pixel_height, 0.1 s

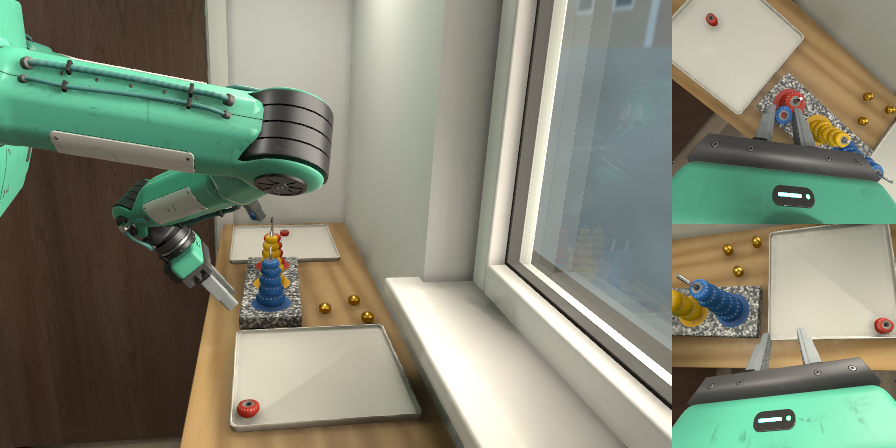R -178 412 875, 58 79 17, 27 1 -96, 39. L -174 360 1208, 40 87 31, 62 0 -79, 25. Base. Camera 516, 1 30 95, 100 -2 0

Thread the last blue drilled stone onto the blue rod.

R227310098499506505500 L255212170500514500490 B500500500
